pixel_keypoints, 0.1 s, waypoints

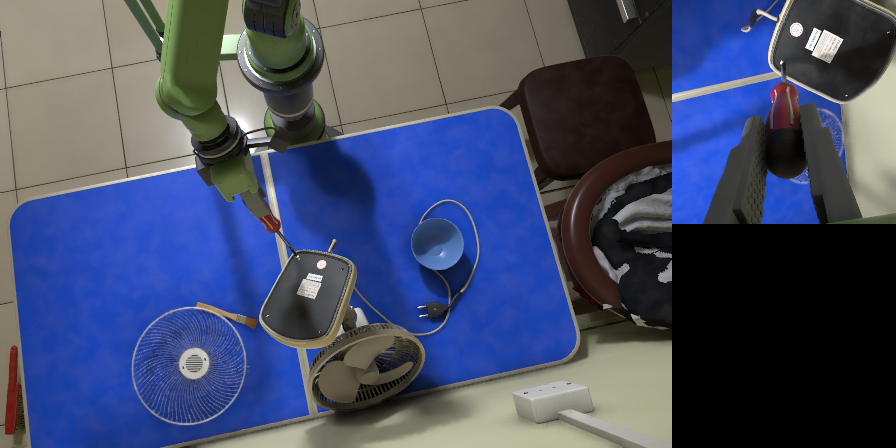R -113 -27 819, 27 55 79, 26 75 -61, 24. Camera 1193, 0 -19 -98

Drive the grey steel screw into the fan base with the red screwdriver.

R391401497429467487421481513
